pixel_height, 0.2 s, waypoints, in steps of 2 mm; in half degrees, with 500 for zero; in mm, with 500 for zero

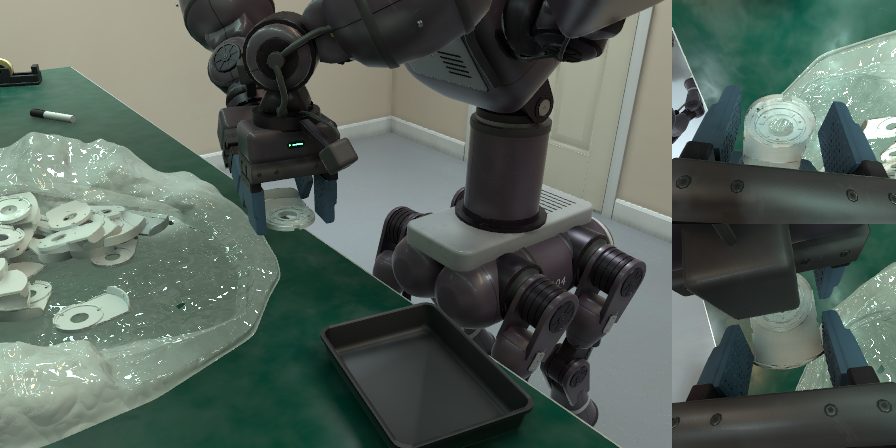R -73 282 687, 28 61 -74, -94 0 -35, 59. L -52 291 633, 1 100 -1, -93 0 -37, 66. Camera 1188, 0 43 90, 100 1 0

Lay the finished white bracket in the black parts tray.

R275186453500500500490 L290212449500500500482
